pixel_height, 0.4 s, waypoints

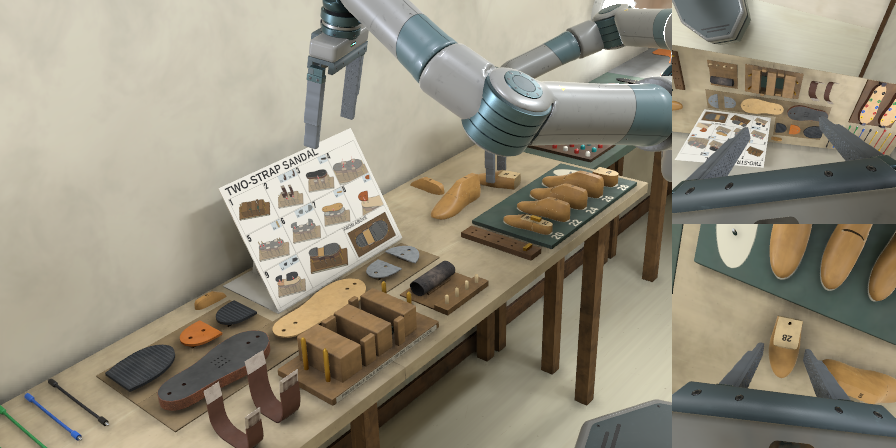R 366 979 2149, 1 100 0, -51 0 -86, 74. L -50 511 1362, -18 98 9, -44 0 -90, 128. Base. Camera 1001, -4 46 89, 100 8 0

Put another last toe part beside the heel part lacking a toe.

R495177003500500501500 L329124490
